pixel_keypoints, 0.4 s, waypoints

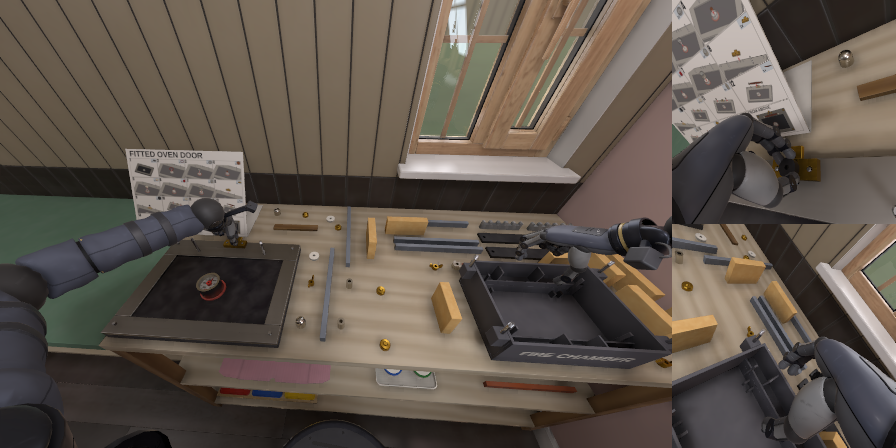R 462 96 508, 0 74 67, -45 -60 66, 63, tips 15 8 124, 23 86 126, 6 86 125, -10 40 66, -21 39 60. L -340 51 745, 0 74 67, 42 61 -67, 16, tips 17 -32 123, 24 -61 125, 6 -63 125, -10 -40 59, -21 -39 53. Base. Head 8 42. Camera 597, 0 -74 -67

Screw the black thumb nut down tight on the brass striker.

R739504500724585495682542504t500500500m500500500r500500500l500500500 L384480498395525505398519492t502469486i497515494m499518492r500499498l500499499 B500500500
